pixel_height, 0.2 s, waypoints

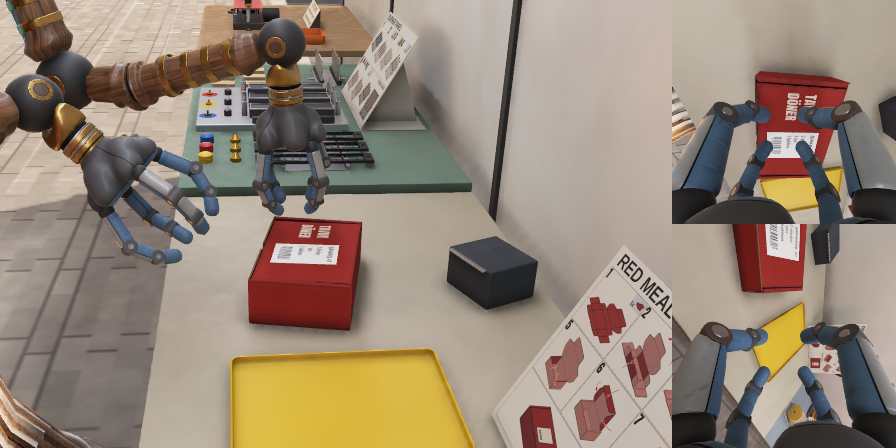R -203 500 1085, 76 64 -7, 39 -54 -75, 70, tips 0 -44 178, 45 0 179, 0 45 179, -45 0 179. L -59 555 1348, 9 100 -1, 71 -5 70, 59, tips 0 39 179, 39 0 179, 0 -39 179, -40 0 179. Base. Camera 705, 1 41 91, 100 -3 0

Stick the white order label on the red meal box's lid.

R189228205500500500499t500500500i500500500m500500500r500500500 L297180162499493495501t500500500i500500500m500500500r500500500 B500500500
